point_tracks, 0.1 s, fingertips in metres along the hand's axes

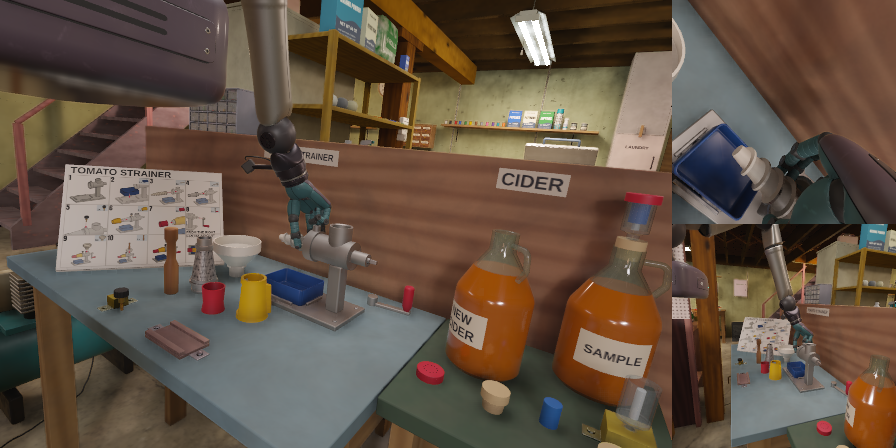R -66 43 785, 3 99 -15, 50 11 86, 39, tips 15 20 124, 24 72 126, 7 75 125, -10 42 56, -22 42 51. Camera 1110, 9 -97 -21
0: (303.6, 188.9, 0.803)
1: (296.8, 241.6, 0.760)
2: (312.4, 243.4, 0.811)
3 thumb: (0.015, 0.020, 0.124)
4 index: (0.024, 0.072, 0.126)
5 middle: (0.007, 0.075, 0.125)
6 ring: (-0.010, 0.042, 0.056)
7 little: (-0.022, 0.042, 0.051)

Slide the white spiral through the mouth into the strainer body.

0: (303.8, 181.6, 0.806)
1: (295.0, 233.4, 0.758)
2: (313.6, 236.2, 0.819)
3 thumb: (0.015, 0.015, 0.124)
4 index: (0.024, 0.079, 0.126)
5 middle: (0.007, 0.081, 0.125)
6 ring: (-0.010, 0.041, 0.060)
7 little: (-0.021, 0.039, 0.055)
